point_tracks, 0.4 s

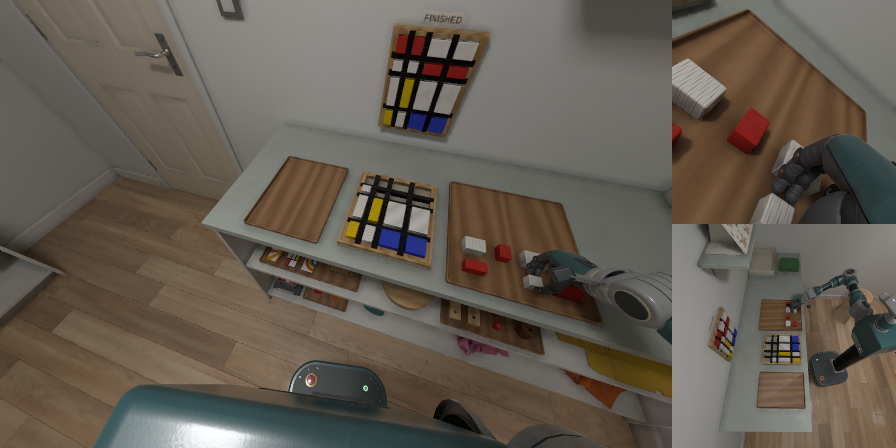R 487 137 543, 1 59 81, 31 -77 56, 33, tips 15 23 125, 24 71 125, 6 71 125, -10 40 66, -22 39 60. Base. Camera 555, 0 -58 -81
0: (579.1, 256.3, 0.446)
1: (538.0, 289.6, 0.528)
2: (533.8, 269.6, 0.558)
3: (0.015, 0.023, 0.125)
4: (0.024, 0.071, 0.125)
5: (0.006, 0.071, 0.125)
6: (-0.010, 0.040, 0.066)
7: (-0.022, 0.039, 0.060)
base: (0.000, 0.000, 0.000)

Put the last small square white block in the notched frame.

0: (579.2, 256.3, 0.446)
1: (537.2, 285.3, 0.534)
2: (534.7, 273.5, 0.552)
3: (0.015, 0.030, 0.125)
4: (0.024, 0.065, 0.125)
5: (0.006, 0.065, 0.125)
6: (-0.010, 0.041, 0.066)
7: (-0.021, 0.039, 0.060)
